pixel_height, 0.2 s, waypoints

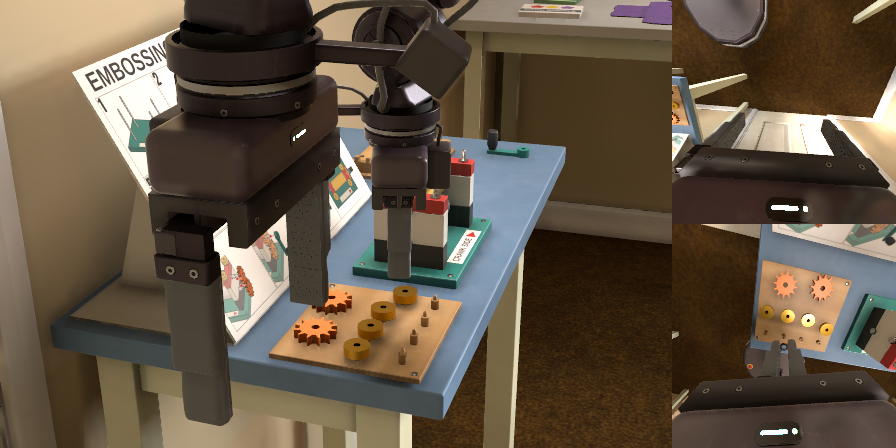R 50 390 834, -1 100 0, 7 0 100, 11. L -43 242 434, 0 100 0, -36 0 -93, 110. Base. Camera 484, -1 39 92, 100 2 0

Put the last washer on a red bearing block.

R394228106499462499496 L262331242500500500500 B500500500
